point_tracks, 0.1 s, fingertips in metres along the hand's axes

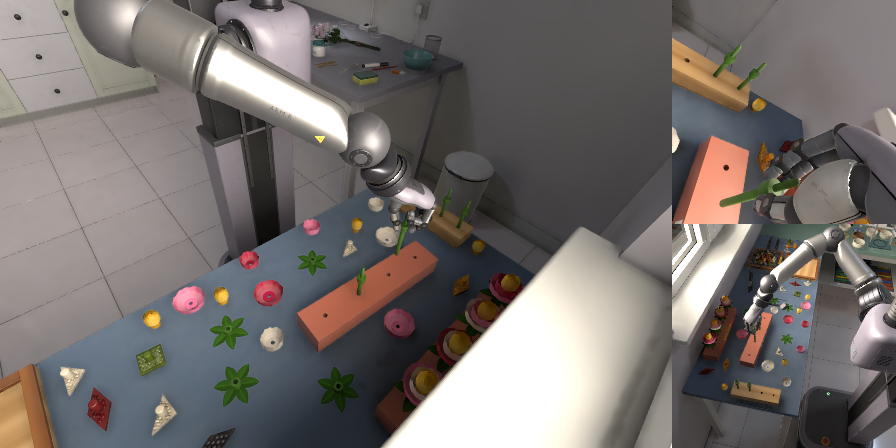R 119 2 572, -5 71 70, 99 -7 14, 10, tips 13 28 105, 20 51 105, 6 49 106, -8 34 53. Base. Camera 549, 6 -71 -70
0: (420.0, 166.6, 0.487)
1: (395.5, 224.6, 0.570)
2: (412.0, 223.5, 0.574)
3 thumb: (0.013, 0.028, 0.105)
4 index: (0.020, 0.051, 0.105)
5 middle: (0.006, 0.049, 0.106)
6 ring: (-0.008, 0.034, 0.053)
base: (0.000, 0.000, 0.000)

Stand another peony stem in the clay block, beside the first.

0: (412.7, 183.1, 0.484)
1: (391.5, 239.2, 0.566)
2: (402.7, 238.5, 0.569)
3 thumb: (0.013, 0.032, 0.104)
4 index: (0.019, 0.050, 0.106)
5 middle: (0.005, 0.046, 0.105)
6 ring: (-0.008, 0.034, 0.054)
